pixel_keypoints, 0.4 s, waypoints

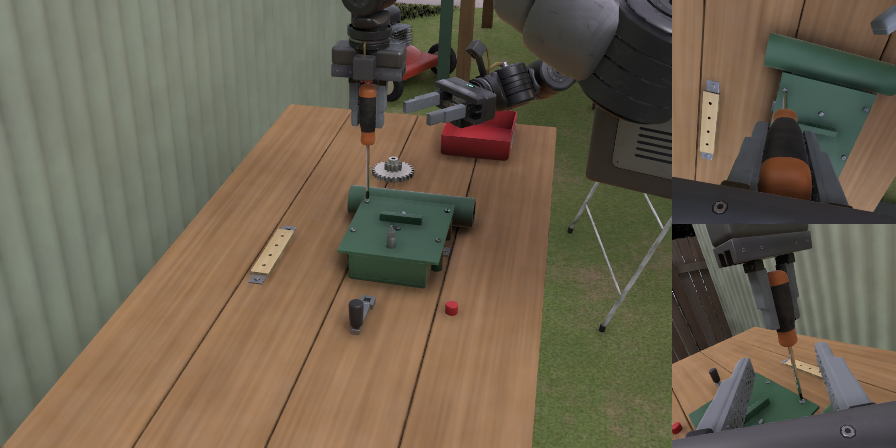R 145 -190 1410, -84 28 -47, -55 -41 73, 54. L 52 -171 1350, 0 89 47, 97 12 -22, 29. Base. Camera 721, -1 -87 -49

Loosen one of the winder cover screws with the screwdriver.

R637310500 L533235500533346499527340503 B500500500
